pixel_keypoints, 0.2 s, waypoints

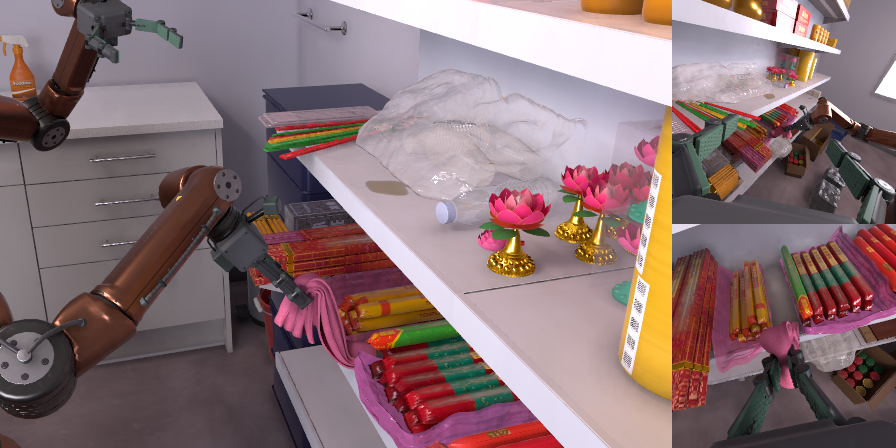R -65 121 1220, 60 63 49, 32 37 -87, 12. L -362 -339 1389, 73 52 -45, -66 35 -67, 138. Camera 1491, 1 -92 -39

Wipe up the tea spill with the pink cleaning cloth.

R415430475459496475464505478 L279204500
